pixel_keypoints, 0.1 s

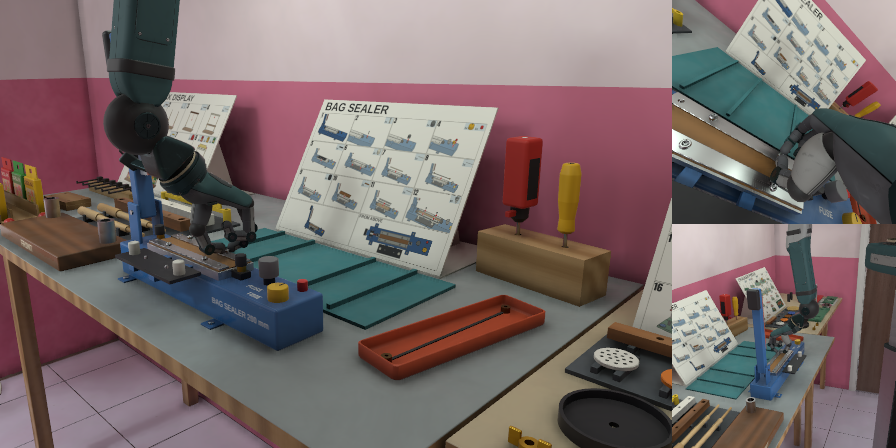R -158 46 858, 1 95 33, 82 -20 54, 0, tips 18 36 106, 19 56 108, 7 45 70. Base. Camera 1138, -1 -96 -26

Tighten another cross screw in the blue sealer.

R386428500385548499400543501t500497500i501504499m500500499 B500500500
